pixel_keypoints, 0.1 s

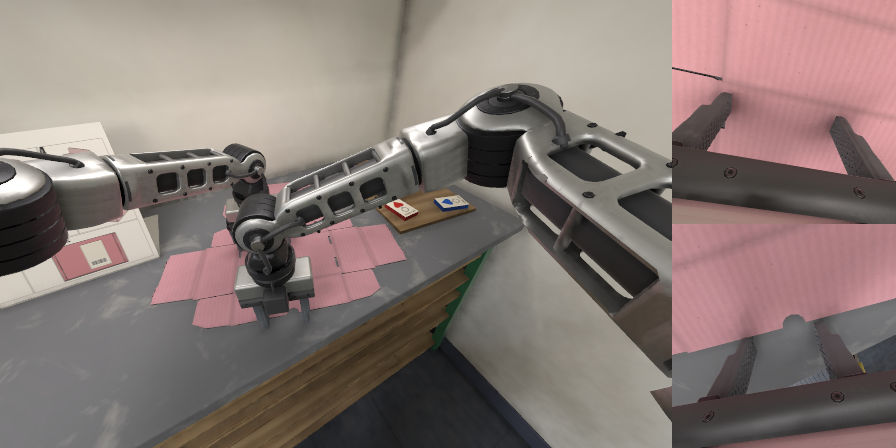R -89 166 440, 2 80 60, 98 -12 12, 59. L -171 43 590, -2 73 69, 98 -14 17, 100. Base. Head -11 39. Camera 1217, 0 -78 -63

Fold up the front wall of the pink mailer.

R438564515426638511472626513 L420477525455528522402539520 B500500500 E501500
